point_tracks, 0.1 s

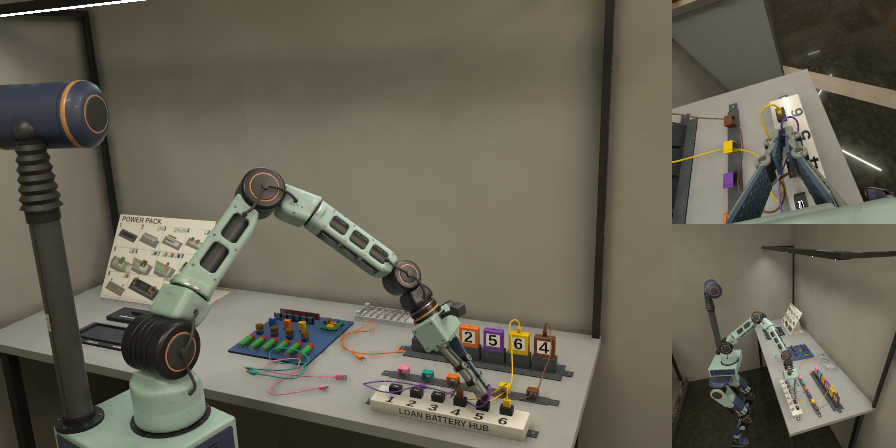R 303 344 1412, 58 81 -5, -45 27 -85, 6. Base. Camera 1644, -6 -96 -26
0: (444.4, 338.5, 1.418)
1: (479.3, 382.0, 1.423)
2: (476.0, 387.8, 1.401)
base: (0.000, 0.000, 0.000)

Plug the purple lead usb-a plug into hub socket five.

0: (444.8, 339.2, 1.418)
1: (478.9, 383.5, 1.421)
2: (476.4, 388.0, 1.404)
